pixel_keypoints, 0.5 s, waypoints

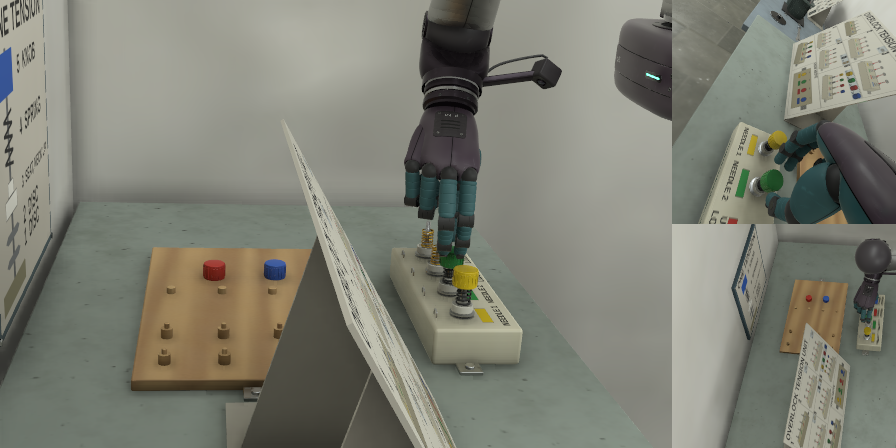R 125 14 1062, -5 95 31, -13 30 -95, 33, tips 15 23 124, 24 71 126, 6 71 126, -10 40 65, -21 39 59. Base. Camera 423, 5 -95 -30

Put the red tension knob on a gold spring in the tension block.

R449327554438471551452494552t499499501i500499500m500500500r500500502l500500500 B500500500
